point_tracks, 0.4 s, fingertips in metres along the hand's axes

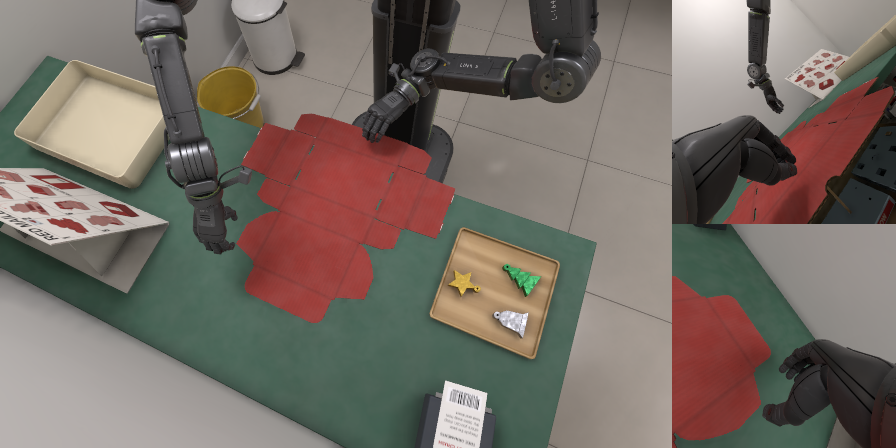R -219 14 818, 12 15 98, -13 98 -13, 44, tips 13 11 105, 18 68 106, 3 67 105, -10 68 102, -23 70 92. L 78 -223 963, -37 67 64, 66 -30 69, 0, tips 12 -32 105, 18 -43 106, 3 -44 106, -10 -44 102, -24 -47 92. Base. Camera 869, -9 -35 -93
0: (204.7, 221.1, 0.700)
1: (233.0, 214.9, 0.822)
2: (228.0, 244.9, 0.814)
3 thumb: (0.013, 0.011, 0.105)
4 index: (0.018, 0.068, 0.106)
5 middle: (0.003, 0.067, 0.105)
6 ring: (-0.010, 0.068, 0.102)
7 little: (-0.023, 0.070, 0.092)
10: (389.1, 89.3, 0.886)
11: (369.2, 132.1, 0.970)
12: (364.3, 133.2, 0.956)
13 thumb: (0.012, -0.032, 0.105)
14 index: (0.018, -0.043, 0.106)
15 middle: (0.003, -0.044, 0.106)
16 ring: (-0.010, -0.044, 0.102)
17 little: (-0.024, -0.047, 0.092)
base: (0.000, 0.000, 0.000)

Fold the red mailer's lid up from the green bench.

0: (204.5, 221.9, 0.701)
1: (232.8, 215.7, 0.823)
2: (227.7, 245.5, 0.815)
7 little: (-0.023, 0.069, 0.092)
10: (389.7, 89.2, 0.891)
11: (369.3, 131.9, 0.974)
12: (364.5, 132.9, 0.960)
13 thumb: (0.015, -0.056, 0.094)
14 index: (0.017, -0.030, 0.100)
15 middle: (0.004, -0.036, 0.101)
16 ring: (-0.010, -0.042, 0.102)
17 little: (-0.023, -0.044, 0.092)
